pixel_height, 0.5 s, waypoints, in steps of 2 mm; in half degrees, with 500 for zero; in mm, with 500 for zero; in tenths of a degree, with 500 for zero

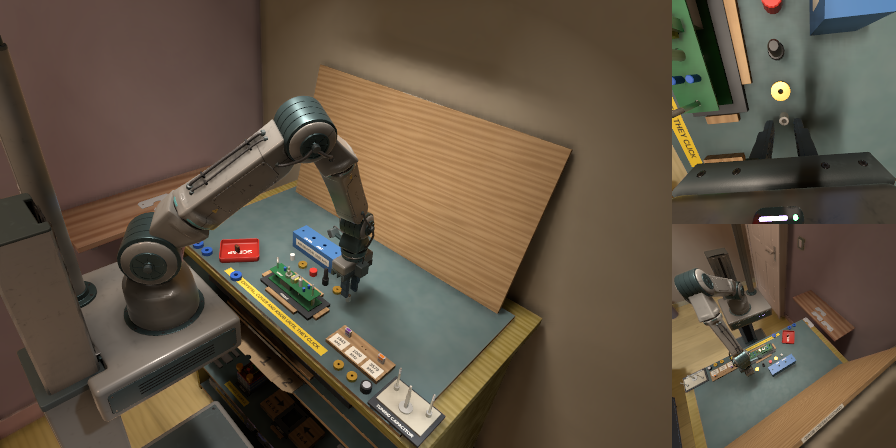R 93 831 919, 0 100 0, 72 0 70, 26. Base. Camera 1700, 4 56 83, 100 -7 0

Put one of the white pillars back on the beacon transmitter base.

R347295422500500499500 B500500500
